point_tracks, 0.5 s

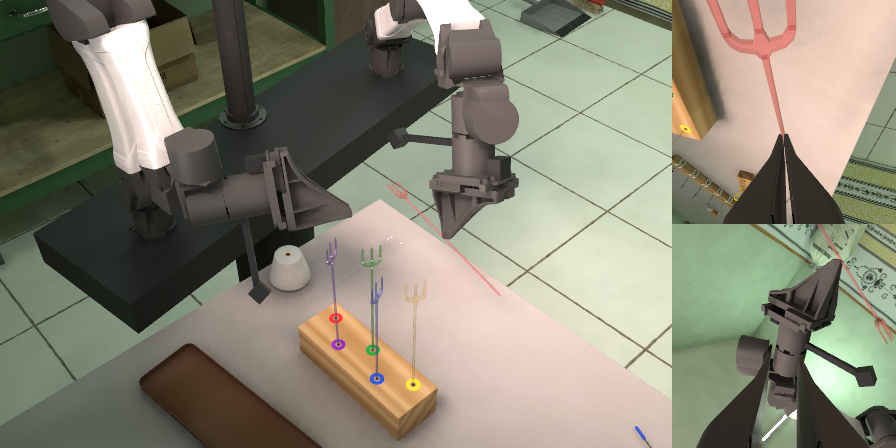R 8 -16 1027, 98 -18 5, -9 -21 97, 22. L 158 10 1108, 5 96 27, 65 -24 72, 1. Camera 874, -3 -74 -67
0: (250.9, 227.0, 1.021)
1: (342.6, 214.0, 1.007)
2: (339.6, 207.8, 1.047)
10: (444.8, 146.3, 1.076)
11: (450.2, 228.0, 1.116)
12: (442.0, 231.6, 1.100)

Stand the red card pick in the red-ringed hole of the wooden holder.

0: (277.9, 199.3, 1.039)
1: (366.4, 176.1, 1.027)
2: (362.2, 175.3, 1.069)
10: (461.3, 109.2, 1.061)
11: (442.4, 193.1, 1.098)
12: (437.5, 194.3, 1.081)
